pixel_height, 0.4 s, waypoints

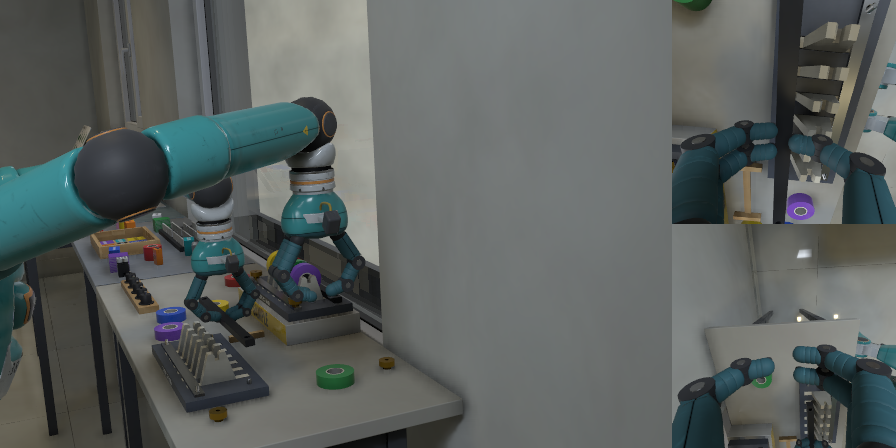R -38 297 1041, 0 100 -1, -93 0 -38, 17, tips 0 -18 130, 12 16 130, -12 16 130. L -214 405 1315, 2 100 2, -91 2 -42, 10, tips 0 13 128, 12 -14 130, -12 -14 130. Base. Camera 487, -1 18 98, 100 6 0

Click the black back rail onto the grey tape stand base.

R319298190500500500501t500501500i500500500m500500500 L226333063500502500490t500478483i500520488m500520488 B500500500
